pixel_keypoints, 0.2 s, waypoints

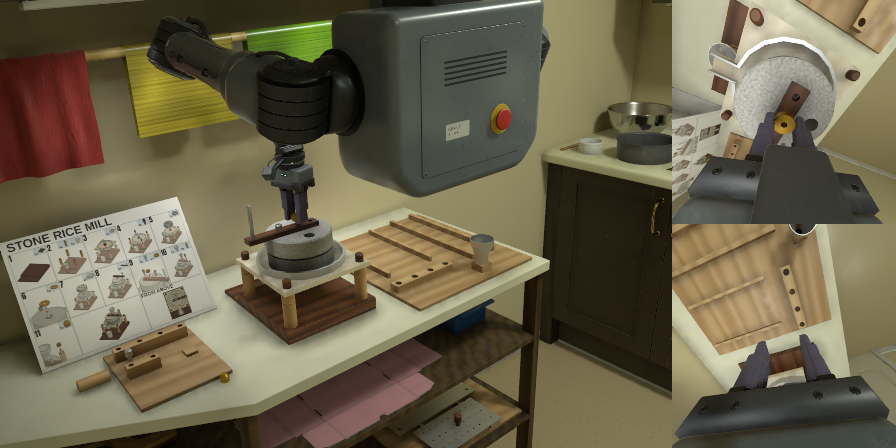R 170 -103 1573, 7 92 38, 45 31 -84, 44. L -94 -20 1478, 7 92 38, 78 19 -60, 28. Base. Camera 776, -6 -93 -37

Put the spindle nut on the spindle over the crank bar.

R565367500 L454413501460489505458484497
